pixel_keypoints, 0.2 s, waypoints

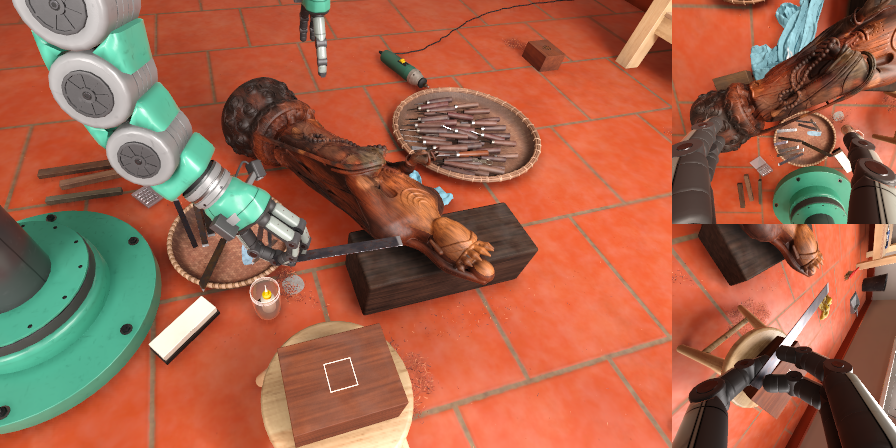R -55 45 565, 65 58 48, 73 -31 -61, 0, tips 0 -20 142, 12 0 142, -12 -13 125. L -45 -372 837, -5 62 78, 24 77 -60, 126, tips 0 75 145, 12 -74 147, -12 -74 147. Camera 879, 5 -62 -78

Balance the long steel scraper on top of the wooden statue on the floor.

R410435547465507557474500561t500512494i500496498m500496498 L478152500
